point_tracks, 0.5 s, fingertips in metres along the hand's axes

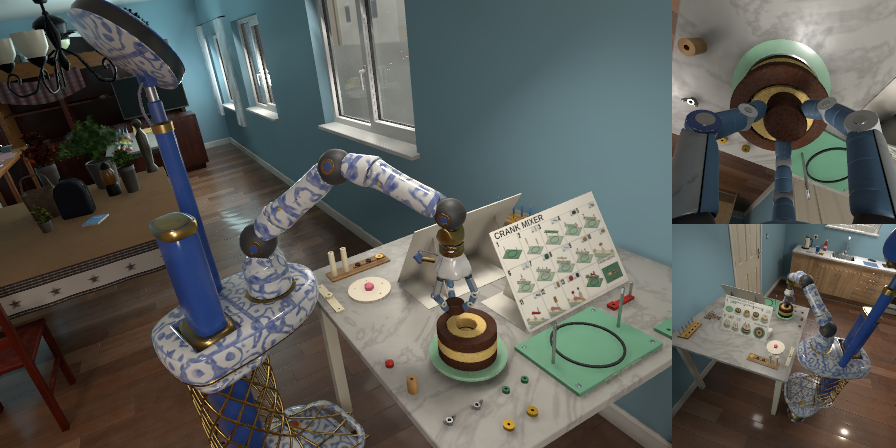R 304 201 1135, 15 89 42, 88 -31 35, 40, tips 0 -27 146, 24 14 146, -26 14 146. Base. Camera 876, -16 -90 -41
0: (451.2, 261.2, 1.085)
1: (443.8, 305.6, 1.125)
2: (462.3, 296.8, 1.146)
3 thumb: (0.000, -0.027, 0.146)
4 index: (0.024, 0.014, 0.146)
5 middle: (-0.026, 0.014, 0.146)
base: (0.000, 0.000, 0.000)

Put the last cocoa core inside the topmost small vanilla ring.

0: (461.4, 270.6, 1.071)
1: (456.3, 314.2, 1.113)
2: (470.3, 307.2, 1.129)
3 thumb: (-0.001, -0.018, 0.143)
4 index: (0.017, 0.009, 0.144)
5 middle: (-0.016, 0.008, 0.142)
